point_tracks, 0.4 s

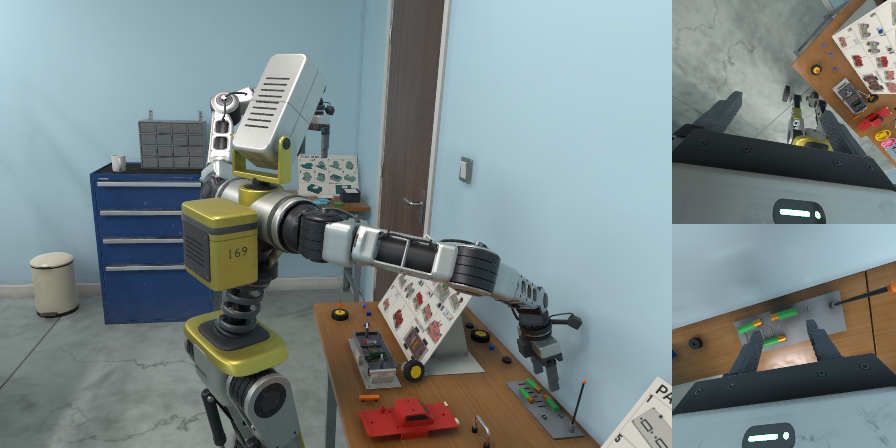R 495 360 1134, 29 91 29, 10 27 -96, 61. L -76 -235 1571, -4 96 27, 63 23 -74, 110. Base. Camera 721, 4 -96 -27
0: (536.2, 332.6, 1.099)
1: (536.2, 366.2, 1.173)
2: (554.0, 385.9, 1.095)
10: (312.9, 113.6, 1.538)
11: (324.2, 153.6, 1.523)
12: (300.3, 148.8, 1.619)
base: (0.000, 0.000, 0.000)

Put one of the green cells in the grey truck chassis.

0: (535.6, 332.3, 1.099)
1: (535.7, 365.9, 1.172)
2: (553.5, 385.5, 1.095)
10: (312.3, 113.3, 1.536)
11: (323.7, 153.4, 1.521)
12: (299.8, 148.5, 1.617)
base: (0.019, -0.001, -0.023)
